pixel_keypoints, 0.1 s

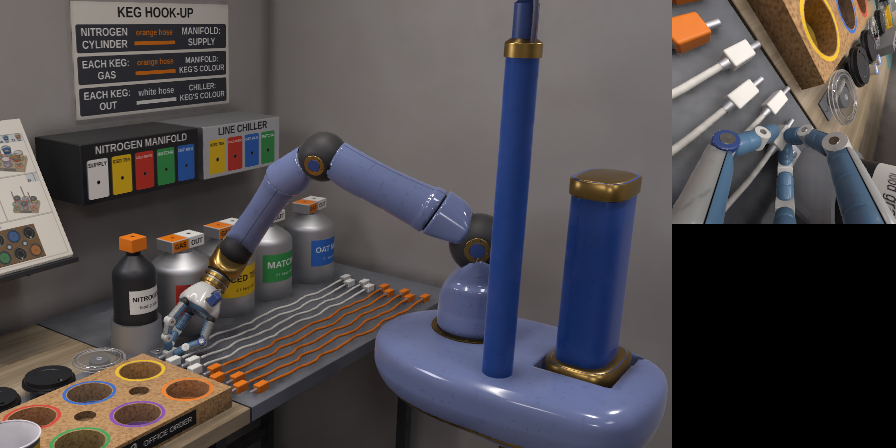R -337 253 1667, -49 80 -35, -87 -45 20, 10, tips 0 -15 145, 7 4 142, -12 9 146. Base. Camera 702, 2 -97 -26

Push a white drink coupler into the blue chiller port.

R368610500340686501332678499t500507497i498498499m510491494
